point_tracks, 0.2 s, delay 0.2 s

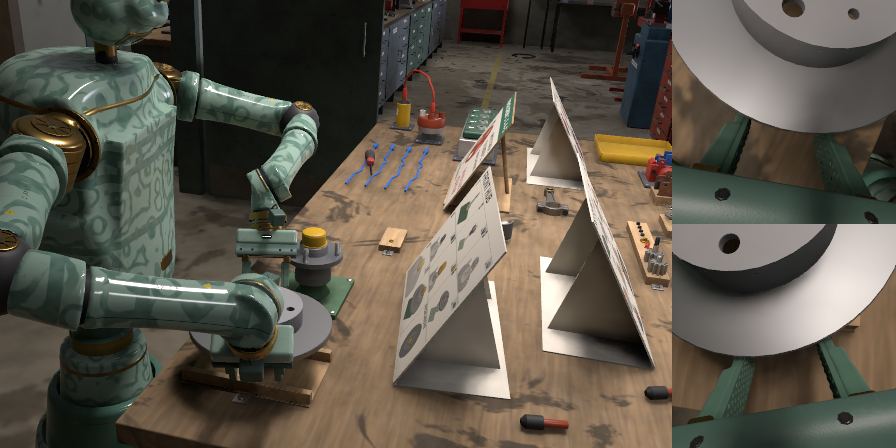R -120 223 1014, -6 55 83, 100 2 5, 56. L -130 132 1235, -2 98 -18, -100 -3 -6, 56. Base. Camera 684, 4 -92 -39
0: (251.2, 338.3, 0.914)
1: (229.4, 370.9, 1.012)
2: (280.4, 371.5, 1.016)
10: (266.4, 230.5, 1.256)
11: (243.2, 294.7, 1.232)
12: (284.9, 295.6, 1.237)
base: (0.000, 0.000, 0.000)

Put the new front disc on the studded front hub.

0: (256.6, 278.5, 0.900)
1: (234.6, 315.9, 0.999)
2: (285.6, 316.2, 1.003)
10: (269.7, 187.2, 1.230)
11: (246.2, 251.7, 1.203)
12: (288.8, 252.7, 1.207)
